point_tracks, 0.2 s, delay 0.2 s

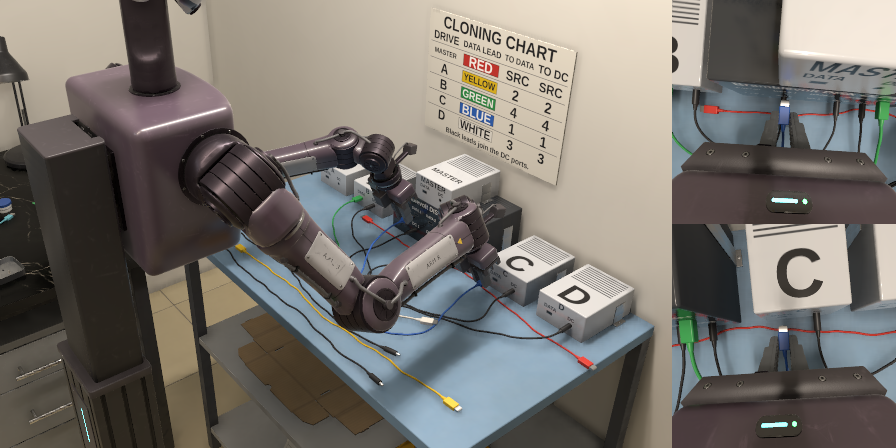R 314 118 1637, 35 65 68, 59 41 -70, 15. L 161 -19 1796, 35 64 68, 60 40 -69, 15. Base. Camera 995, -1 -86 -52
0: (468.0, 242.5, 1.556)
1: (475.1, 274.0, 1.649)
2: (486.7, 281.5, 1.625)
10: (387.9, 180.1, 1.714)
11: (408.2, 217.7, 1.784)
12: (398.4, 211.9, 1.808)
base: (0.000, 0.000, 0.000)

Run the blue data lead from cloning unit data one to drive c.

0: (469.6, 246.4, 1.560)
1: (478.5, 278.9, 1.649)
2: (485.3, 283.2, 1.635)
10: (388.0, 180.3, 1.715)
11: (406.0, 216.7, 1.790)
12: (400.4, 213.3, 1.804)
